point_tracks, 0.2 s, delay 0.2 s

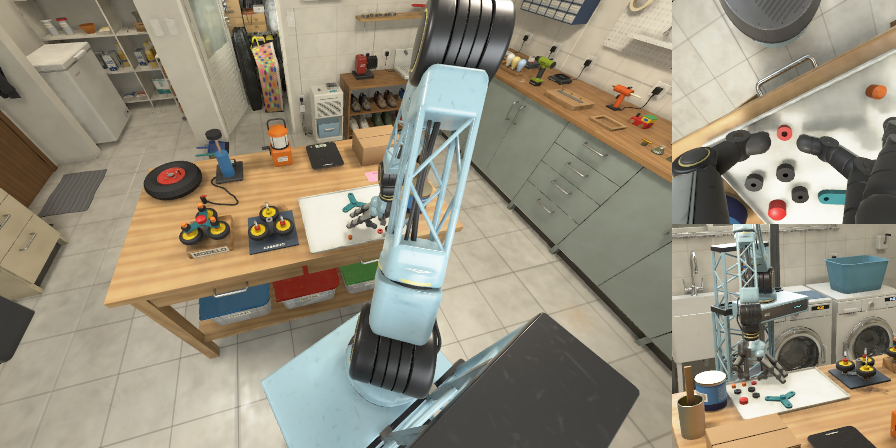R 181 19 1043, 0 65 76, -96 -20 17, 30, tips 0 -28 157, 30 124 157, 0 26 160, -30 125 157. Camera 1711, 0 -65 -76
0: (384.1, 206.8, 0.952)
1: (386.0, 228.9, 1.038)
2: (373.6, 226.4, 1.047)
3: (0.000, -0.028, 0.157)
4: (0.030, 0.124, 0.157)
5: (0.000, 0.026, 0.160)
6: (-0.030, 0.125, 0.157)

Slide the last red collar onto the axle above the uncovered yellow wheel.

0: (383.4, 209.7, 0.964)
1: (385.4, 231.3, 1.050)
2: (373.1, 228.8, 1.059)
4: (0.030, 0.125, 0.157)
